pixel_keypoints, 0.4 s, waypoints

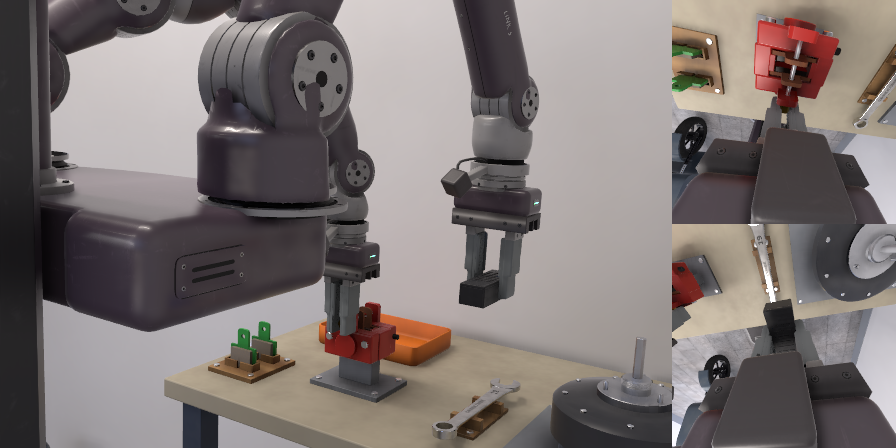R 191 75 931, -4 98 17, 83 13 -55, 31. L 8 145 1094, -3 99 16, 82 11 -55, 12. Base. Camera 427, 4 -99 -16

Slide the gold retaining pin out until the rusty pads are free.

R660445499644587490660590508 L499530484502655487490651481 B500500500
